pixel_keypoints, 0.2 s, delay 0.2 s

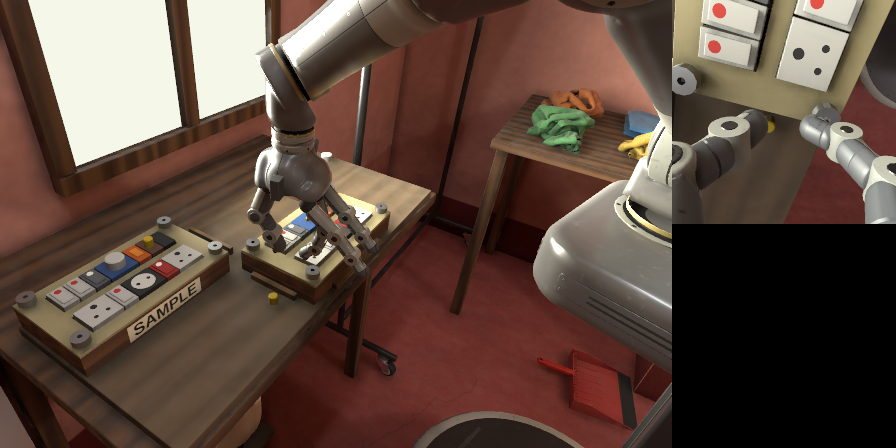R -71 33 739, -6 82 57, 95 22 -23, 23, tips 0 -24 176, 30 125 157, 0 22 178, -30 124 157. Camera 566, 7 -82 -57

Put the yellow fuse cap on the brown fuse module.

R434471479421561479449570481t500500500i500500501m500501500r500500500
